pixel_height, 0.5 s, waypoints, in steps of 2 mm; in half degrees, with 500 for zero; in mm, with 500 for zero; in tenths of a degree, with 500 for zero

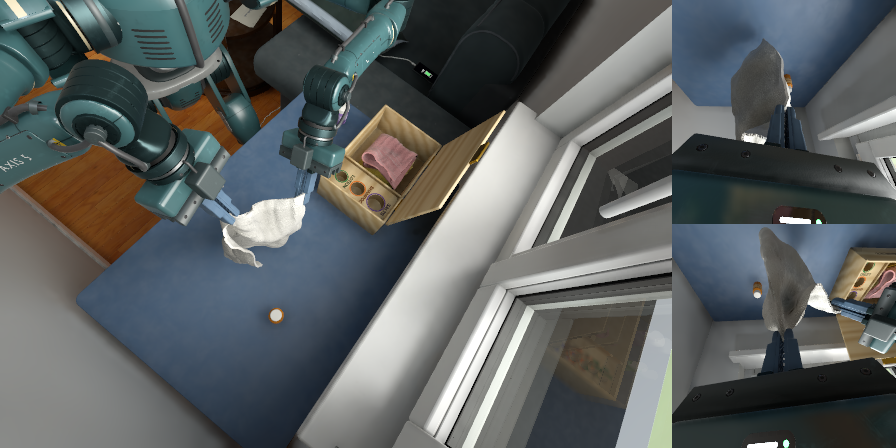R -88 459 168, 41 90 -15, 38 -1 93, 3. L 28 575 256, -12 80 -58, 81 -26 -52, 3. Base. Camera 1576, 16 93 33, 99 -17 0

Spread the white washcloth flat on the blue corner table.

R246232543487464505497 L318185510517494481497 B500500500
